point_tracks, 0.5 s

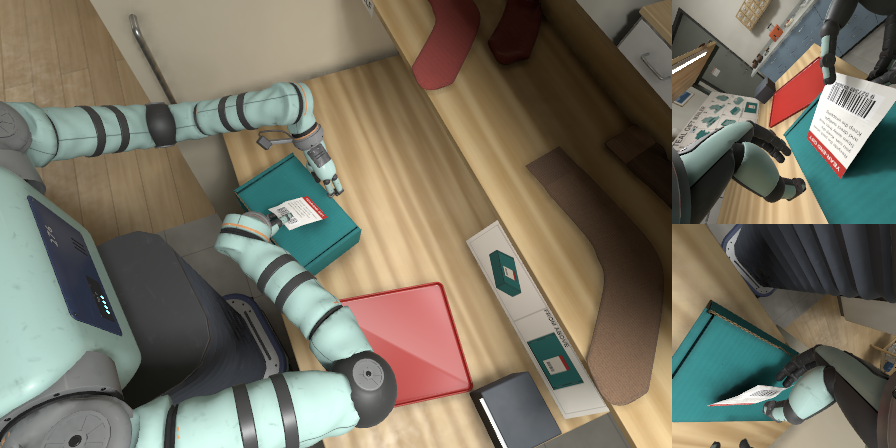R -115 -11 833, 57 -36 74, -75 16 65, 29, tips 12 19 105, 18 59 106, 4 60 105. L -26 -84 882, 4 38 92, -65 -69 31, 32, tips 13 -17 104, 18 -62 105, 3 -62 105. Base. Camera 912, 2 -40 -92
0: (236.2, 239.9, 0.744)
1: (287.4, 215.6, 0.818)
2: (272.1, 219.5, 0.849)
3: (0.012, 0.019, 0.105)
4: (0.018, 0.059, 0.106)
5: (0.004, 0.060, 0.105)
10: (319.2, 155.5, 0.771)
11: (315.8, 177.1, 0.890)
12: (331.0, 192.7, 0.874)
13: (0.013, -0.017, 0.104)
14: (0.018, -0.062, 0.105)
15: (0.003, -0.062, 0.105)
base: (0.000, 0.000, 0.000)

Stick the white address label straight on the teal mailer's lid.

0: (242.2, 237.4, 0.741)
1: (292.2, 211.9, 0.815)
2: (276.1, 214.4, 0.845)
4: (0.018, 0.060, 0.106)
10: (319.2, 155.6, 0.771)
11: (315.8, 177.2, 0.890)
12: (331.1, 192.8, 0.874)
13: (0.012, -0.017, 0.104)
15: (0.004, -0.061, 0.105)
